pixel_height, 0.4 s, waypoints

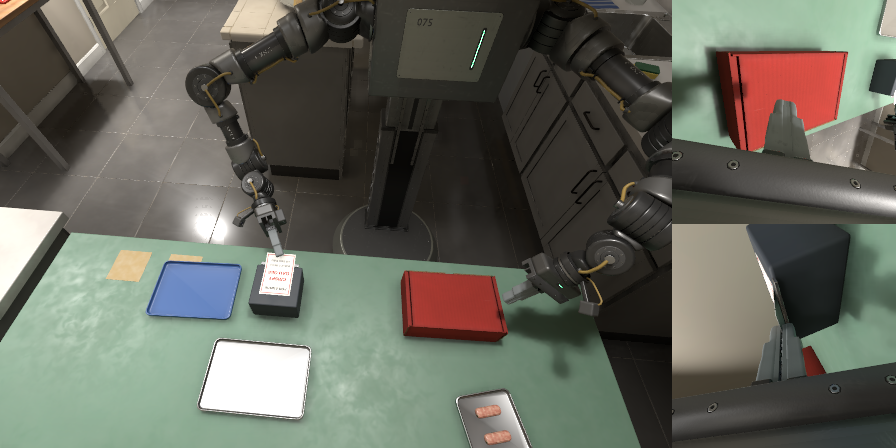R -138 781 464, 35 22 -91, 2 97 24, 0. L 400 711 311, -57 82 -8, -80 -53 27, 0. Base. Camera 866, 1 81 58, 100 -2 0

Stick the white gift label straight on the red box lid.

R278244105500500500499 L506295158490514498530 B500500500
